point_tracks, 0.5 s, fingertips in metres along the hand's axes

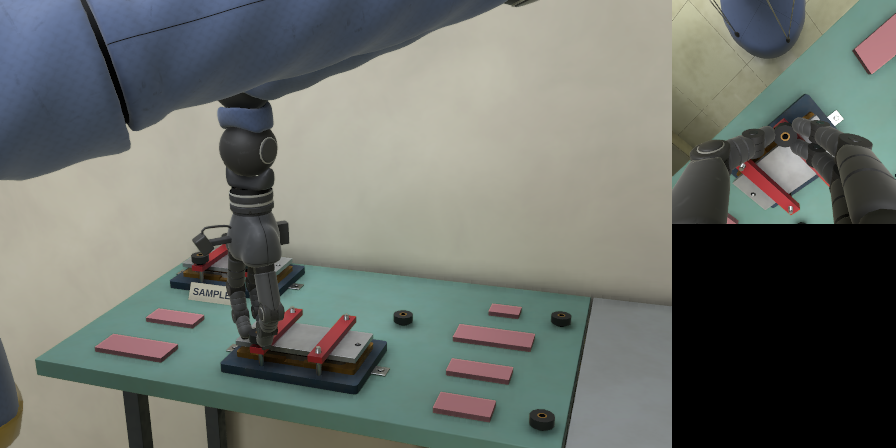R -110 149 1171, 3 95 31, -41 -27 87, 20, tips 0 -23 176, 15 20 178, -15 20 177. Base. Camera 1376, -2 -95 -31
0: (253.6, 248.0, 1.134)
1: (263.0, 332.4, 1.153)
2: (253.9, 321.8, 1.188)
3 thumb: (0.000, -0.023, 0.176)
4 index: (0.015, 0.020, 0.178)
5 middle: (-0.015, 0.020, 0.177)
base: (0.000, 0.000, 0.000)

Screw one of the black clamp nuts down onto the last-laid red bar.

0: (251.7, 248.2, 1.135)
1: (252.8, 330.8, 1.160)
2: (260.2, 323.7, 1.182)
3 thumb: (0.000, -0.011, 0.172)
4 index: (0.015, 0.011, 0.174)
5 middle: (-0.015, 0.012, 0.175)
